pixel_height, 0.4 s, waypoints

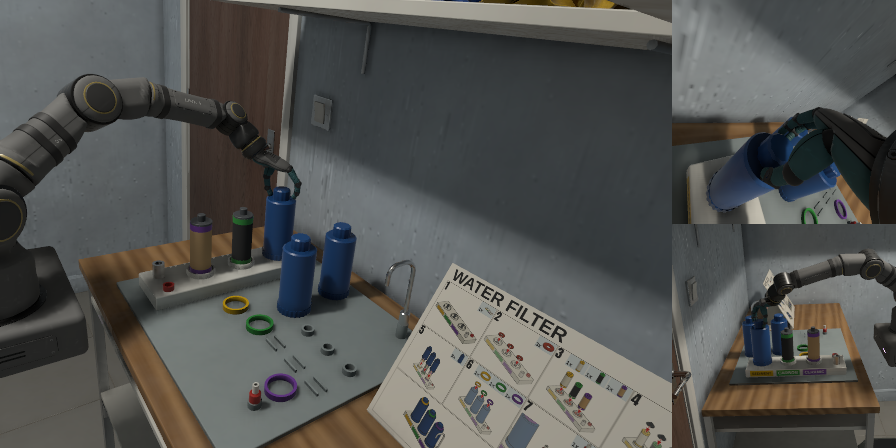R -88 385 1071, 16 98 8, 96 -14 -24, 51, tips 13 9 104, 21 72 105, 6 72 106. Base. Camera 608, 5 39 92, 99 -12 0

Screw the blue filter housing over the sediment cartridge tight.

R281193220494462497508t500491500i499499500m500500500 B500501500
